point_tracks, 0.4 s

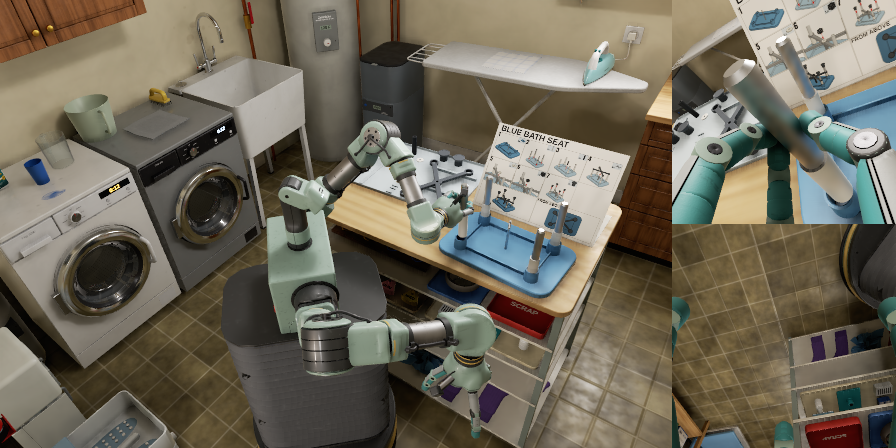R 278 379 1069, 9 77 63, -13 -62 77, 142, tips 0 -82 147, 71 41 147, -71 41 147. L 380 -65 1479, 59 -31 74, 80 29 -52, 14, tips 0 22 151, 6 -10 148, -7 -9 149. Base. Camera 1952, -9 -77 -63
0: (466.1, 363.4, 0.993)
1: (474.6, 430.6, 1.006)
2: (450.0, 364.4, 1.132)
3: (0.000, -0.082, 0.147)
4: (0.071, 0.041, 0.147)
5: (-0.071, 0.041, 0.147)
10: (443.2, 213.2, 1.389)
11: (465.4, 203.1, 1.470)
12: (454.8, 200.1, 1.488)
13: (0.000, 0.022, 0.151)
14: (0.006, -0.010, 0.148)
15: (-0.007, -0.009, 0.149)
base: (0.000, 0.000, 0.000)

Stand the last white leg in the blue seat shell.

0: (466.1, 363.2, 0.993)
1: (474.6, 430.4, 1.006)
2: (450.0, 364.3, 1.132)
10: (443.6, 215.0, 1.388)
11: (463.7, 203.4, 1.471)
12: (457.5, 201.4, 1.482)
13: (0.000, -0.004, 0.139)
14: (-0.002, 0.006, 0.140)
15: (0.002, 0.007, 0.141)
